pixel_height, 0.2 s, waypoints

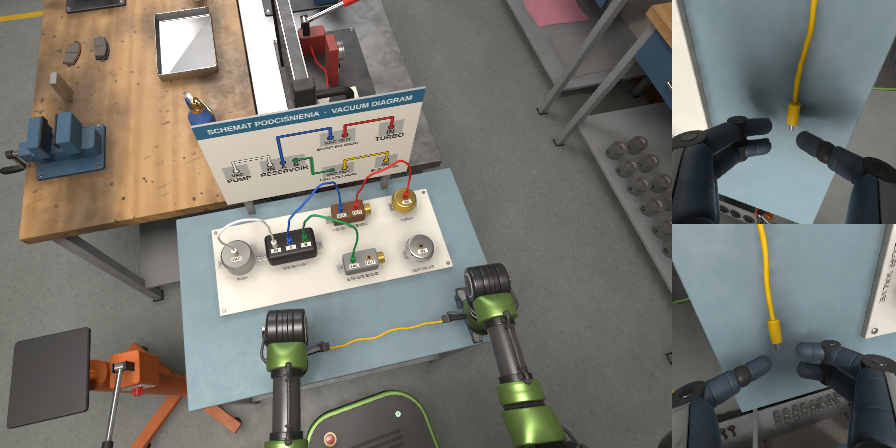R 335 1039 215, 4 97 24, -20 -23 95, 23, tips 0 -21 130, 12 20 130, -12 19 131. L -107 1039 118, -13 97 22, 20 24 -95, 23, tips 0 20 129, 12 -20 131, -12 -19 131. Base. Camera 1075, 0 91 41, 100 0 0

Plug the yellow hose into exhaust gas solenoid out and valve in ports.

R464311034500500500501t500500500i500500500m500500500 L289351035500500500501t500501500i500500500m500500500 B500500500
